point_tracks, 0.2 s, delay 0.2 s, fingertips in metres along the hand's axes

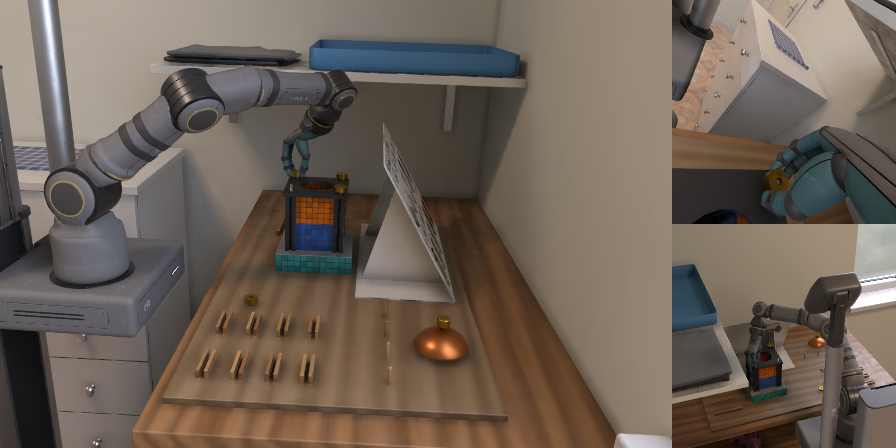R -86 -115 1338, -3 94 34, -71 -26 66, 18, tips 12 24 104, 21 54 106, 5 55 105. Base. Camera 1344, 3 -94 -34
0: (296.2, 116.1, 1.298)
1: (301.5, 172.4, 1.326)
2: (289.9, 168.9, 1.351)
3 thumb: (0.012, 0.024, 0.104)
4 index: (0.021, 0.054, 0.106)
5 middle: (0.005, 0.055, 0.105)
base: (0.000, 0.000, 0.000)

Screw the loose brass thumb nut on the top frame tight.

0: (296.6, 115.8, 1.297)
1: (294.9, 171.7, 1.327)
2: (296.7, 169.0, 1.349)
3 thumb: (0.014, 0.034, 0.101)
4 index: (0.019, 0.048, 0.104)
5 middle: (0.005, 0.051, 0.104)
